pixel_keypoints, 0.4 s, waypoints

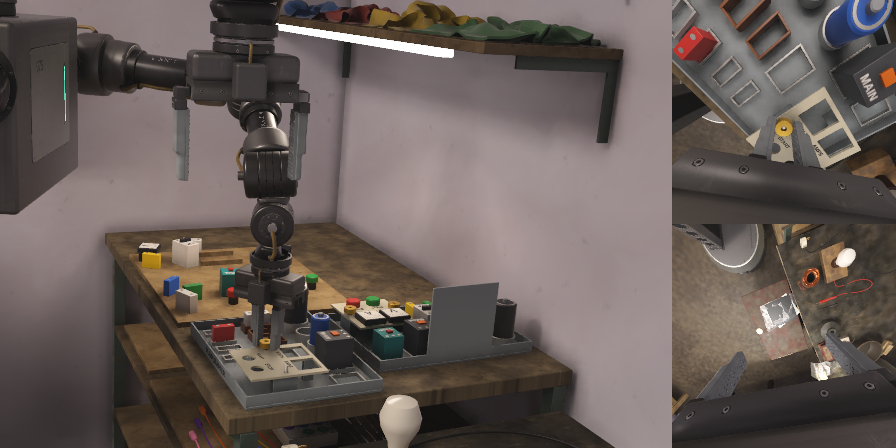R -103 -60 926, -6 97 25, 95 -2 31, 110. L -117 196 1467, -7 97 25, 90 17 -40, 23. Camera 628, 7 -97 -25

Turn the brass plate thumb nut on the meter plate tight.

R407245500 L434571499431678493428665505
